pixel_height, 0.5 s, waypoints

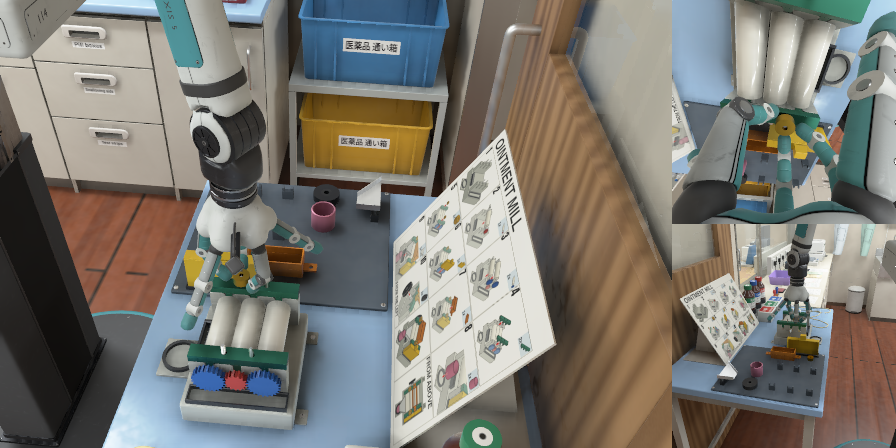R -114 652 623, 0 100 0, -67 0 74, 31, tips 0 -24 147, 111 -36 131, 14 19 146, -13 19 146, -111 -36 131. Base. Camera 776, 2 66 75, 100 -4 0

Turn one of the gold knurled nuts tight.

R240274124500502500491t500506500i501499498m497497501r502497501l498499498
